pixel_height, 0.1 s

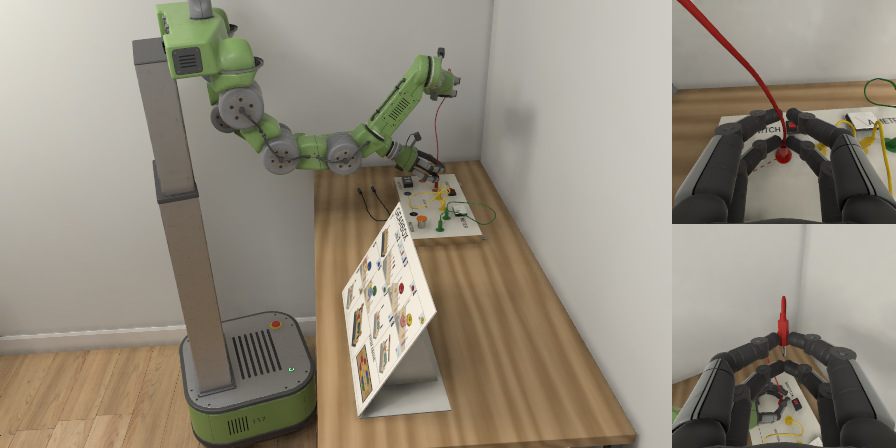R 297 598 1757, 34 47 81, 92 0 -39, 6, tips 18 -11 145, 18 11 146, -18 5 145, -18 -6 145. L 290 884 1772, 87 49 -6, -7 1 -100, 3, tips 19 10 147, 18 -10 147, -18 -10 146, -18 10 147. Base. Camera 980, -2 51 86, 100 5 0

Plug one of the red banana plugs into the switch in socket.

R444088381500500500494t500509496i500485493m500487493r500514493 L437173093500500500500t500500500i500500501m500502499r500497499 B500500500
